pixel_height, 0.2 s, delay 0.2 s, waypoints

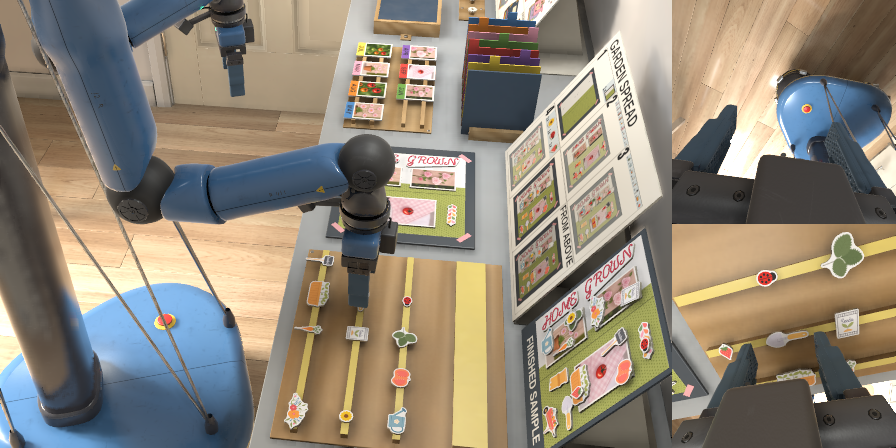R 39 906 878, 0 100 0, -18 0 -98, 61. L -205 915 1457, 0 100 0, 23 0 -97, 94. Base. Camera 953, 0 67 74, 100 0 0

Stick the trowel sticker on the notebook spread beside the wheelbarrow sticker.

R362283044500493499500 L233075038 B500500500
